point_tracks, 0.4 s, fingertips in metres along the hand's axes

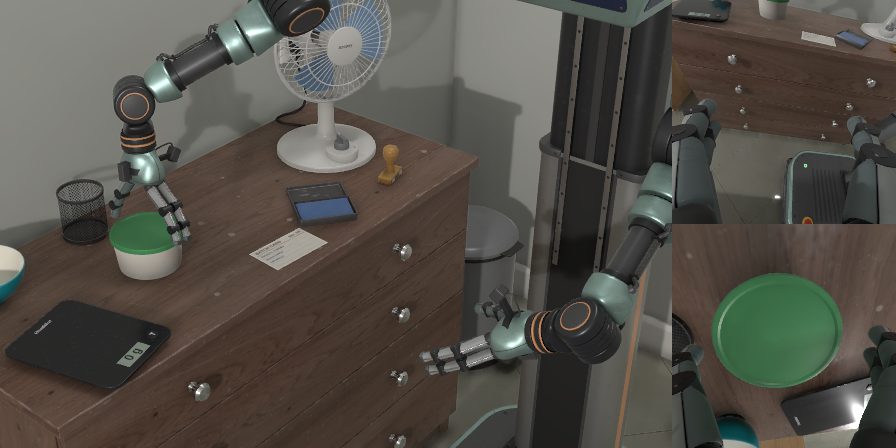R -331 4 1975, 3 91 42, 77 25 -59, 126, tips 0 -88 137, 12 87 138, -12 87 138. L 185 169 1698, -68 10 73, 60 -50 63, 126, tips 0 75 145, 12 -74 146, -12 -74 147. Camera 1099, -1 -86 -52
0: (140.0, 162.2, 1.925)
1: (120.2, 215.5, 2.018)
2: (175.4, 236.0, 1.932)
3 thumb: (0.000, -0.088, 0.137)
4 index: (0.012, 0.087, 0.138)
5 middle: (-0.012, 0.087, 0.138)
10: (520.3, 332.1, 1.611)
11: (481.8, 308.1, 1.744)
12: (430.6, 361.9, 1.653)
13 thumb: (0.000, 0.075, 0.145)
14 index: (0.012, -0.074, 0.146)
15 middle: (-0.012, -0.074, 0.147)

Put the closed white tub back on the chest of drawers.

0: (137.6, 136.5, 1.900)
1: (117.8, 191.8, 1.994)
2: (173.5, 211.3, 1.907)
3 thumb: (0.000, -0.089, 0.136)
10: (520.5, 332.1, 1.611)
11: (481.9, 308.0, 1.744)
12: (430.8, 361.8, 1.652)
14 index: (0.012, -0.075, 0.147)
15 middle: (-0.012, -0.074, 0.146)
